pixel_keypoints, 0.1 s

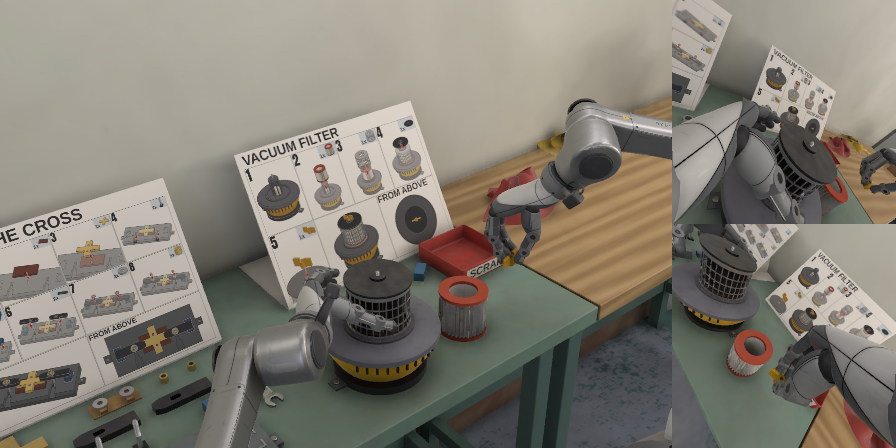R 299 53 1284, 5 87 49, -88 -19 43, 8, tips 16 38 134, 25 62 136, 6 61 135, -11 56 131. L 41 115 1166, 77 2 64, 59 37 -72, 104, tips 7 23 127, 25 -126 127, 7 -126 127, -11 -126 123. Base. Camera 1677, -5 -87 -49

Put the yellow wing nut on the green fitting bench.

R701458524700551524689547522t500511497i498491497m500498499r500501500 L464614500551636500502583500t500500500i500500500r500500501
